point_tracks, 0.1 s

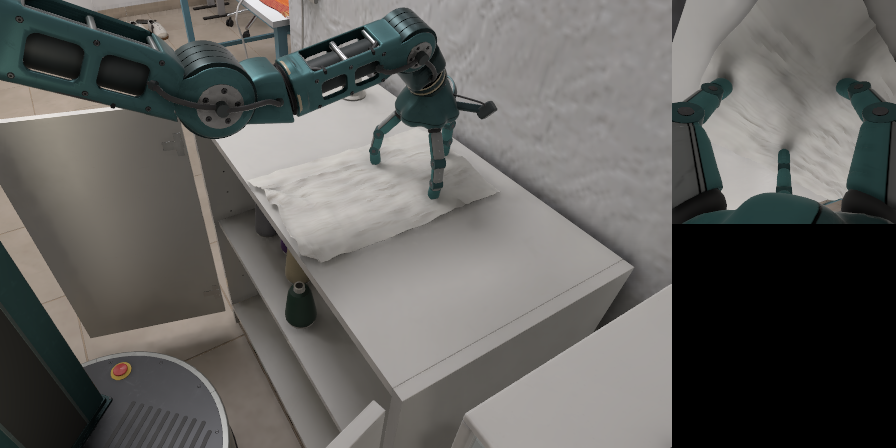R 141 -102 816, -1 74 67, -73 45 -51, 130, tips 0 -73 153, 64 37 153, -64 37 152. Camera 1287, 1 -74 -67
0: (426.6, 100.0, 0.735)
1: (443.8, 147.5, 0.854)
2: (387.5, 181.4, 0.778)
3: (0.000, -0.073, 0.153)
4: (0.064, 0.037, 0.153)
5: (-0.064, 0.037, 0.152)

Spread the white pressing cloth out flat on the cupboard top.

0: (431.3, 99.5, 0.741)
1: (447.3, 147.0, 0.860)
2: (392.1, 180.2, 0.783)
3: (0.000, -0.074, 0.153)
4: (0.063, 0.036, 0.153)
5: (-0.064, 0.037, 0.153)
